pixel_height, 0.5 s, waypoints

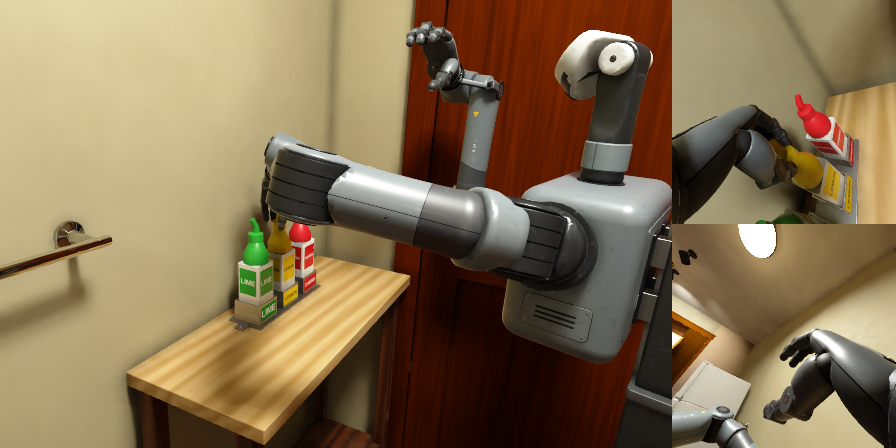R 176 -51 927, -48 32 -82, -27 -94 -21, 68, tips 17 4 124, 27 89 125, 6 89 125, -16 89 121. L -119 307 1058, -6 99 15, 26 16 -95, 24, tips 17 -28 123, 25 -67 125, 6 -68 125, -14 -62 121. Base. Camera 521, 1 28 96, 100 -4 0

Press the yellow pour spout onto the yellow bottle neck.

R430062572500500500501t500500500i500499500m500500500r500500500 L279227195500500500484t506457479i498529489m500516494r500502500 B500500500
